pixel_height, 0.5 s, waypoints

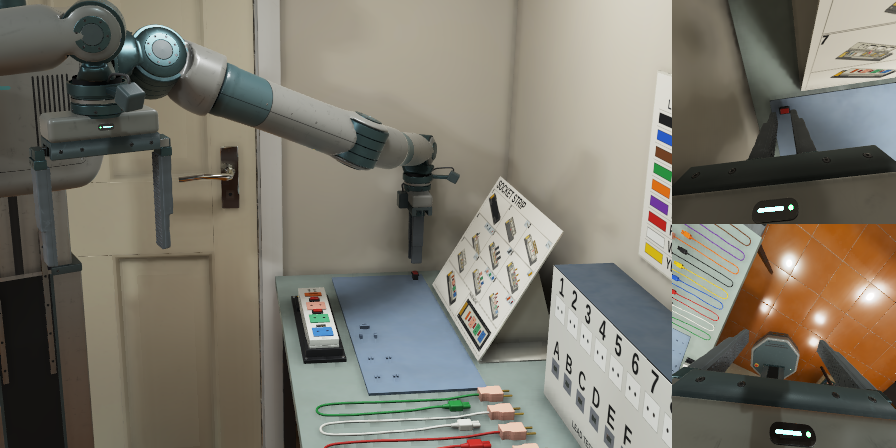R -276 369 1097, 0 100 0, -87 0 -49, 128. L 192 739 2133, 0 100 0, 12 0 -99, 25. Base. Camera 803, 0 30 96, 100 -1 0

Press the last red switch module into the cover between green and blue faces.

R108244434500500500500 L414260051500500500500 B500500500
